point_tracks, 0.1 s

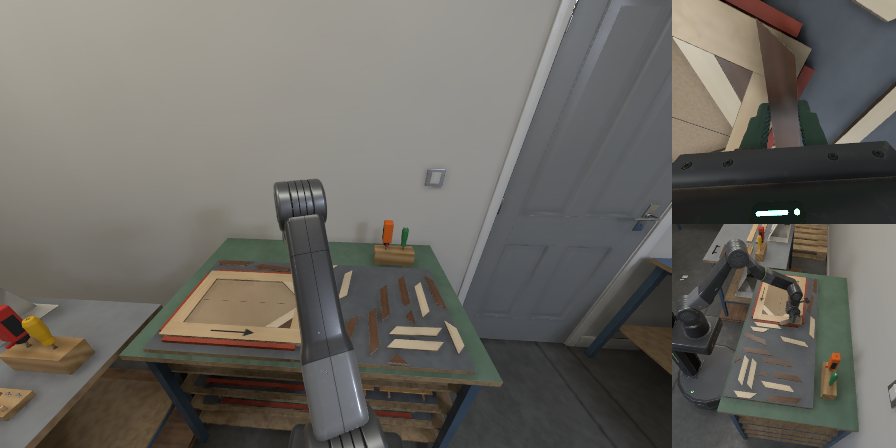R -96 226 936, 0 88 47, 90 -21 39, 30. Base. Camera 1517, 0 -88 -47
0: (310.2, 253.9, 0.880)
1: (306.0, 279.4, 0.927)
2: (317.4, 275.8, 0.946)
base: (0.000, 0.000, 0.000)

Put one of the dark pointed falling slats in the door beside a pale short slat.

0: (294.2, 257.2, 0.868)
1: (294.4, 282.0, 0.919)
2: (299.0, 280.1, 0.929)
